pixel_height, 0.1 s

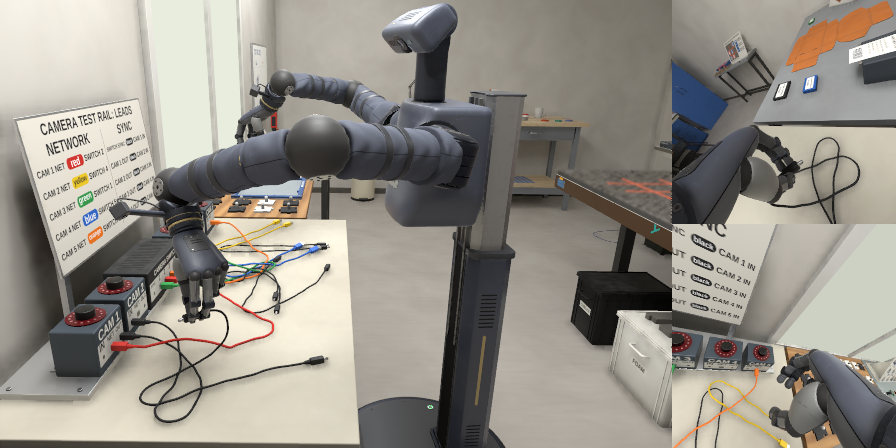R -256 246 1484, -4 100 -6, -86 0 51, 34, tips 15 22 124, 23 71 125, 6 71 125, -10 40 66, -21 39 59. L -238 408 755, -5 100 -4, -65 0 76, 7, tips 15 -36 124, 23 -59 125, 7 -58 125, -10 -43 56, -22 -42 51. Base. Camera 544, 0 31 95, 100 -1 0

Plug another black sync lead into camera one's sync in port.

R249147298500500500499i500500500m500500500r500500500l499500499 L179318122500530501493t501482493i499509497m500509496r500500500l501501501
